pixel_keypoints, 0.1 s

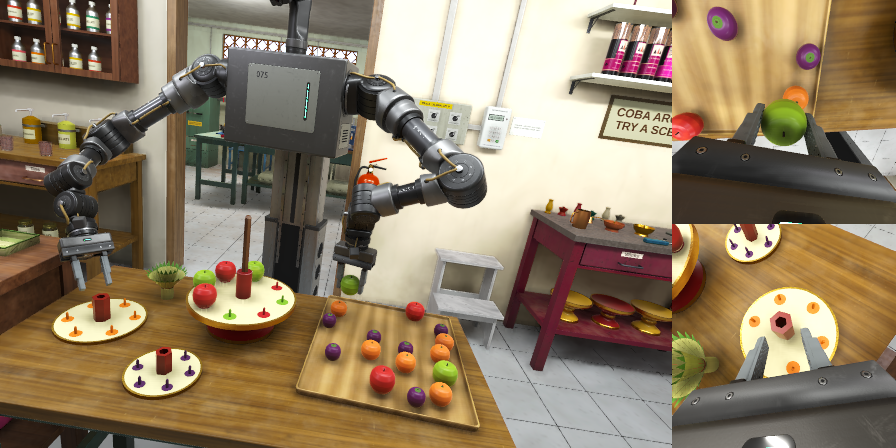R -596 146 951, 35 92 -19, -70 12 -70, 46. L 40 177 1091, -14 95 29, -92 -23 31, 53. Base. Camera 578, 13 -95 -29

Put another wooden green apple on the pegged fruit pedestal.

R249520500 L503527462487584462508593464 B500500500
